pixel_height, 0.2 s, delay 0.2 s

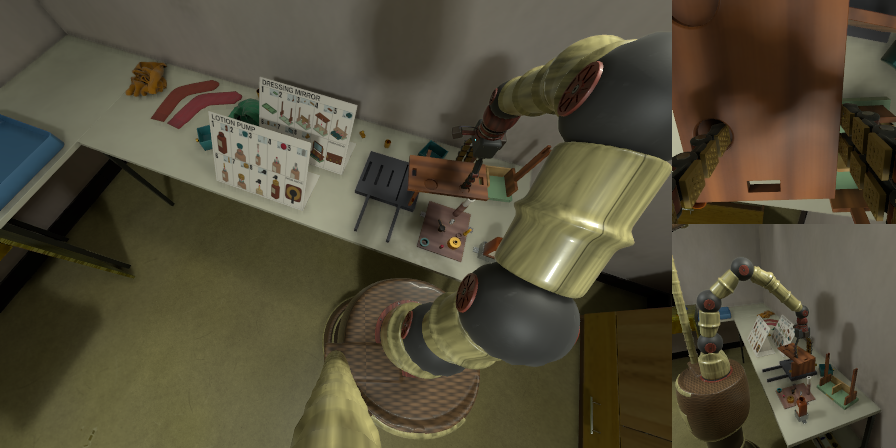R 416 707 484, 7 100 -2, 15 0 99, 93. Base. Head 2 67. Camera 986, 0 92 39, 100 0 0

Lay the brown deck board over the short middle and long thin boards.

R498155319500499500491 B500500500
